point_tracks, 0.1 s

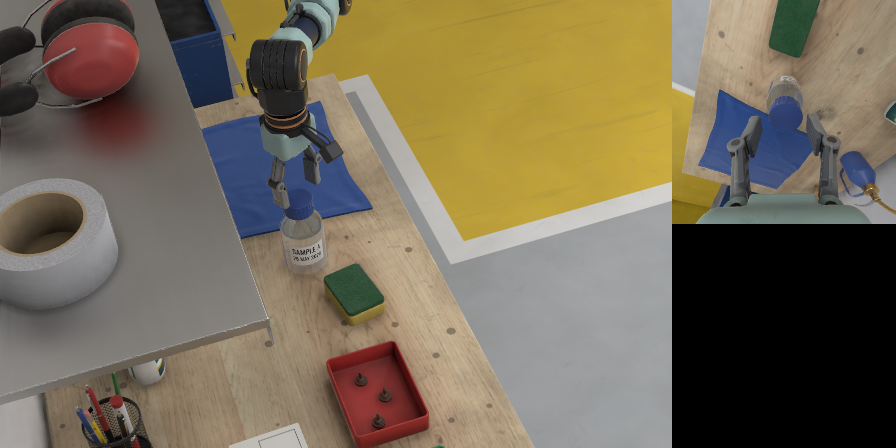R -61 -58 1745, 9 72 69, -67 55 -50, 57. Base. Camera 1321, -9 -72 -69
0: (287.0, 125.8, 1.663)
1: (312.8, 172.9, 1.764)
2: (278.6, 199.5, 1.726)
base: (0.000, 0.000, 0.000)

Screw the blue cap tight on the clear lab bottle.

0: (286.7, 124.8, 1.661)
1: (301.0, 174.6, 1.761)
2: (290.4, 195.8, 1.727)
